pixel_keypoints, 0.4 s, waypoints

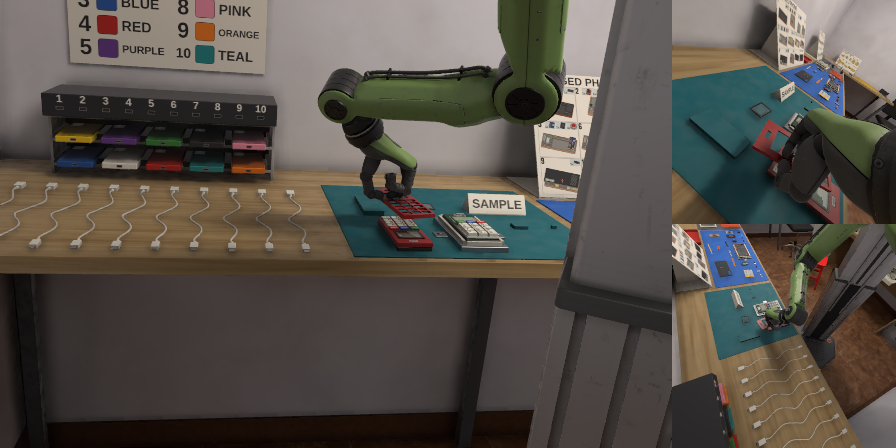R 89 -40 1134, -8 91 41, 94 -7 33, 0, tips 17 35 106, 19 55 108, 7 44 69, -10 41 61. Base. Camera 355, 7 -95 -31

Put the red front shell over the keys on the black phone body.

R556369499543466499554465499t500503499i500497498m500500500r500500499 B480502399
